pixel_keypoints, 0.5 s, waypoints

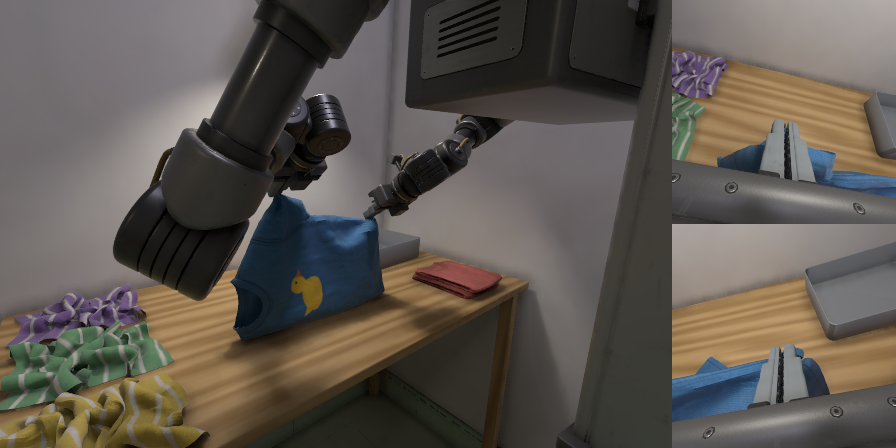R 89 -27 868, -52 42 75, 79 -12 61, 3. L -127 -70 684, -52 42 74, 78 -11 61, 3. Base. Camera 391, 2 -98 -21

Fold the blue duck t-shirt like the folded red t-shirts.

R563450500530484503535483497 L464399499442448497434449502
